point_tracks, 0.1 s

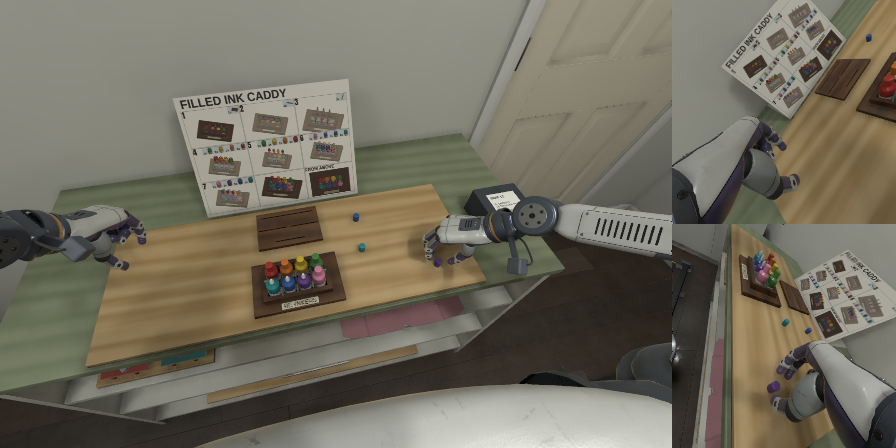R 244 76 696, -5 58 81, -92 -35 19, 30, tips 14 24 124, 24 69 125, 6 70 125, -10 40 66, -21 39 59. L -384 51 568, 0 60 80, -21 78 -59, 25, tips 15 -19 125, 15 -74 125, 6 -43 74, -10 -40 66, -22 -39 59. Base. Camera 1447, 0 -60 -80
0: (461.2, 225.8, 0.598)
1: (451.6, 259.8, 0.691)
2: (430.0, 251.8, 0.700)
3: (0.014, 0.024, 0.124)
4: (0.024, 0.069, 0.125)
5: (0.006, 0.070, 0.125)
6: (-0.010, 0.040, 0.066)
7: (-0.021, 0.039, 0.059)
10: (89.4, 209.3, 0.472)
11: (123.5, 260.3, 0.554)
12: (138.0, 240.4, 0.581)
13: (0.015, -0.019, 0.125)
14: (0.015, -0.074, 0.125)
15: (0.006, -0.043, 0.074)
16: (-0.010, -0.040, 0.066)
17: (-0.022, -0.039, 0.059)
base: (0.000, 0.000, 0.000)

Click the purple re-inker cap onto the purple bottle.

0: (457.7, 230.9, 0.611)
1: (448.7, 263.7, 0.703)
2: (427.6, 255.8, 0.713)
3: (0.015, 0.024, 0.124)
4: (0.024, 0.070, 0.125)
10: (89.5, 209.3, 0.472)
11: (123.6, 260.1, 0.555)
12: (138.0, 240.4, 0.581)
16: (-0.009, -0.040, 0.065)
17: (-0.022, -0.040, 0.059)
